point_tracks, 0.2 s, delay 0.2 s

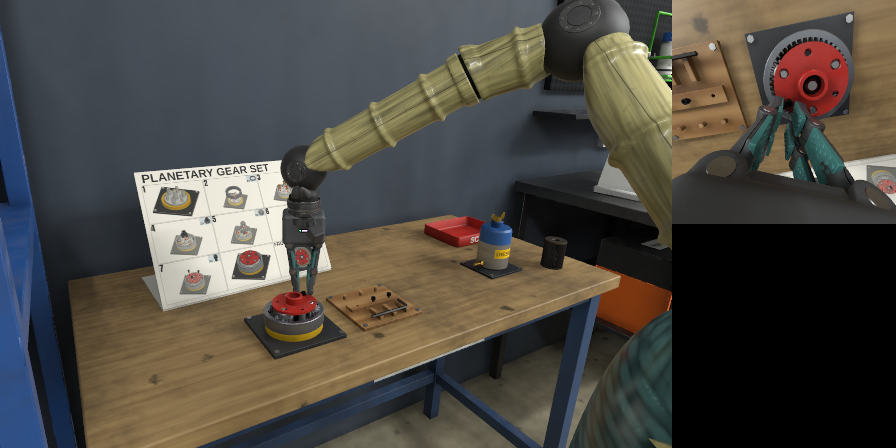R -66 116 914, -3 95 30, -100 0 -9, 14. Base. Camera 473, 3 -95 -31
0: (302.6, 223.9, 0.879)
1: (310.6, 280.7, 0.916)
2: (293.7, 280.8, 0.913)
base: (0.000, 0.000, 0.000)

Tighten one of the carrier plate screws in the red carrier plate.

0: (306.3, 224.0, 0.878)
1: (310.6, 281.5, 0.911)
2: (301.2, 280.2, 0.916)
